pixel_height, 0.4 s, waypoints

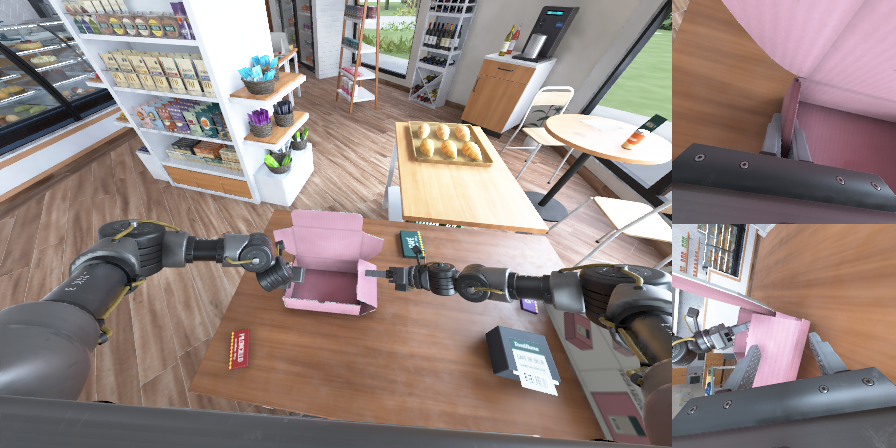R 128 658 385, -81 48 35, 59 72 36, 68. L -150 695 410, 5 86 51, 99 0 -10, 9. Base. Camera 735, 0 73 68, 100 0 0

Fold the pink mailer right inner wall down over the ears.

R360270086500500500488 L293273031499500500498 B500500500
